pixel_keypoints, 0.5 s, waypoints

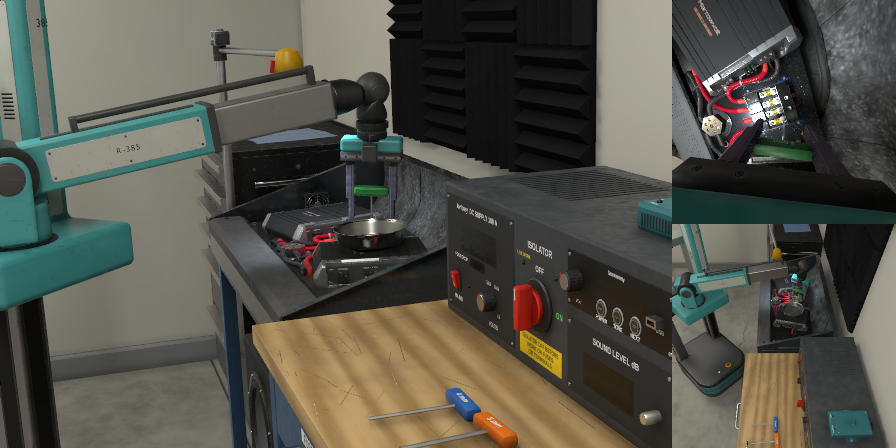R 78 -26 2102, 1 95 30, 98 4 -17, 75. Camera 1340, -5 -98 -22

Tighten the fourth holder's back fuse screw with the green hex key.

R536402500524476512547488488
